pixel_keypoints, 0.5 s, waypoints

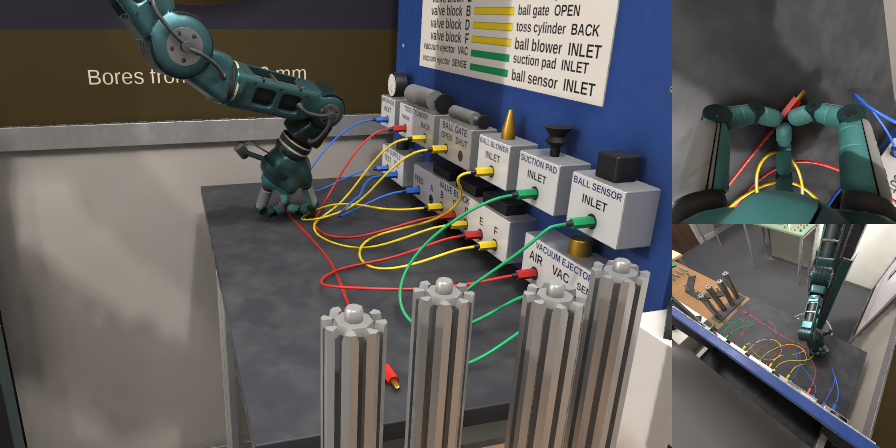R -97 -27 1179, -7 63 77, 80 -43 42, 8, tips 0 -12 136, 13 7 136, -9 5 136. Base. Camera 375, 1 -94 -34

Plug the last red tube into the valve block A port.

R449401495444469497453462494t500503498i495497498m505497496 B500500500
